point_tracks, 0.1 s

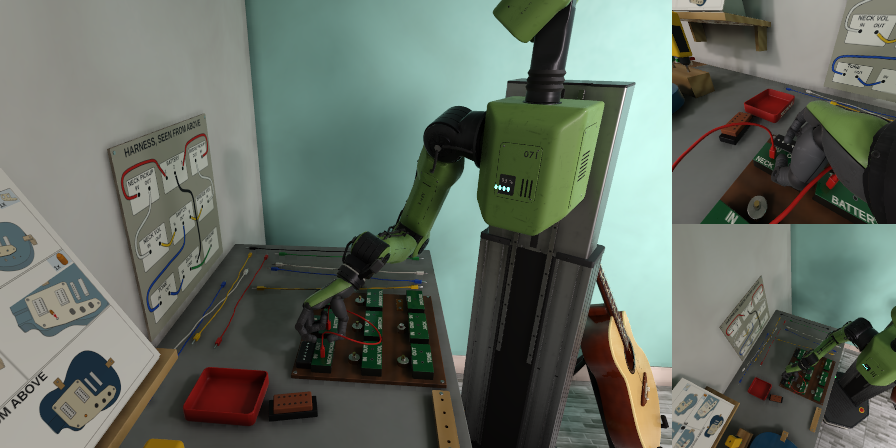R -30 246 882, -1 99 -14, -99 -3 -10, 10, tips 18 29 107, 18 65 108, 6 43 67, -10 42 59. Base. Camera 1412, -2 -92 -38
0: (321.7, 283.9, 0.898)
1: (328.0, 342.9, 0.883)
2: (313.2, 342.9, 0.880)
3: (0.018, 0.029, 0.107)
4: (0.018, 0.065, 0.108)
5: (0.006, 0.043, 0.067)
6: (-0.010, 0.042, 0.059)
base: (0.000, 0.000, 0.000)

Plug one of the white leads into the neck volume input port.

0: (319.6, 270.0, 0.900)
1: (323.1, 329.0, 0.884)
2: (308.4, 328.2, 0.881)
3: (0.017, 0.029, 0.107)
5: (0.006, 0.043, 0.073)
6: (-0.010, 0.041, 0.064)
